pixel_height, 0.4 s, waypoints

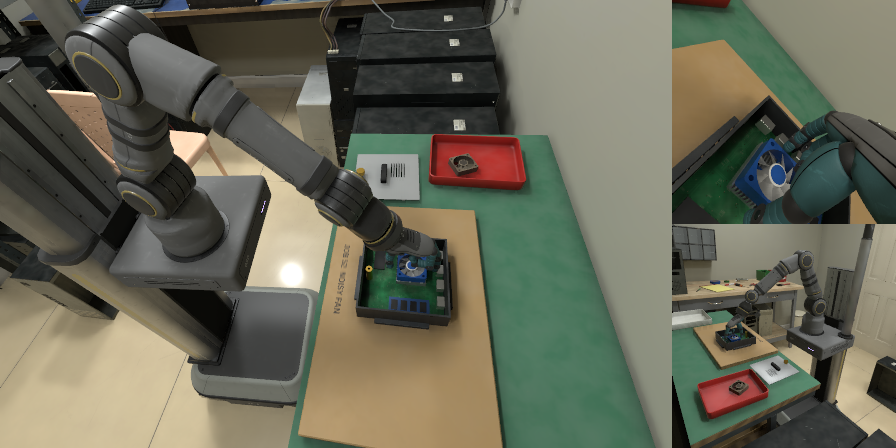R 79 526 302, 0 100 0, 99 0 -15, 44, tips 13 0 104, 12 78 105, 5 36 62. Base. Camera 574, -9 79 61, 99 11 0

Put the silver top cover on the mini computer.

R411239097500486500502t500499500i500502500m500500500 B500500500
